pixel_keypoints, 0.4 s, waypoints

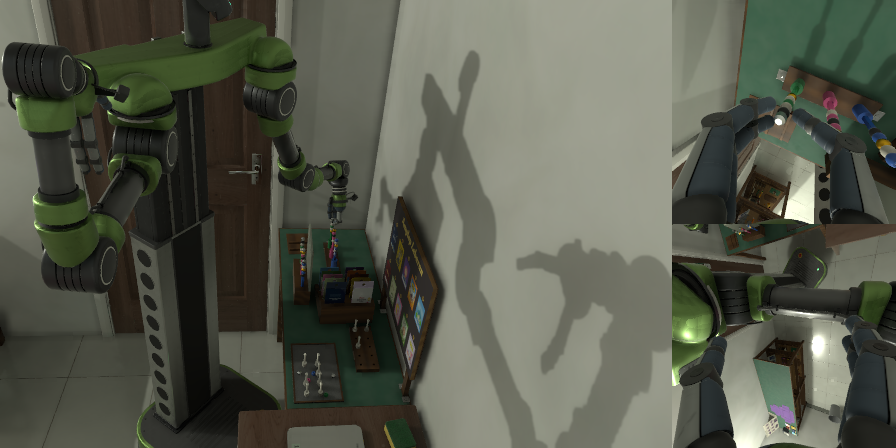R -434 -165 989, -7 50 86, 4 86 -50, 126, tips 0 -75 146, 12 74 147, -12 74 147. L -8 -22 2301, -17 65 74, 31 75 -59, 18, tips 0 18 145, 12 -17 147, -12 -18 146. Base. Camera 2165, 9 -82 -56

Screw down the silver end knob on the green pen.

R241294500271320500256413500 L507457511502493507494488496t500500500i500499500m500499501 B500500500
